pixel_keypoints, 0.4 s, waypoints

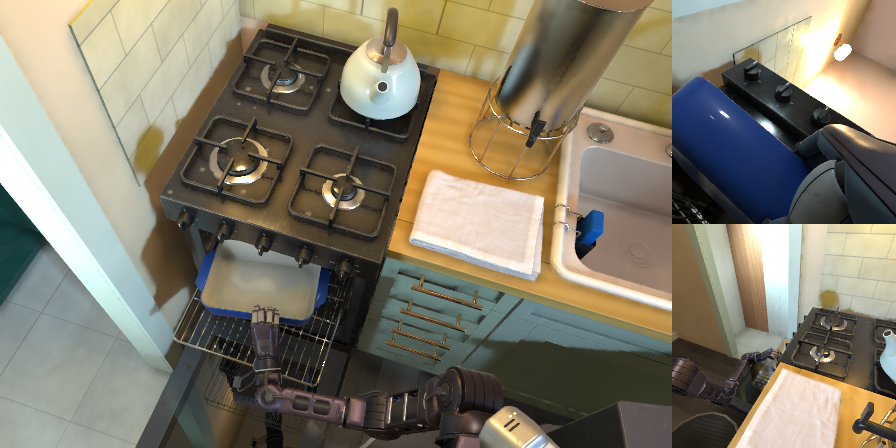R -185 219 1289, -8 -57 81, -7 -81 -58, 29, tips 13 5 104, 18 54 105, 5 38 102, -10 45 102, -24 50 92. Camera 1869, 7 -52 -85

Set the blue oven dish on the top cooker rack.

R431654535435608528434594535t500547487i500492498m499496497l502497499
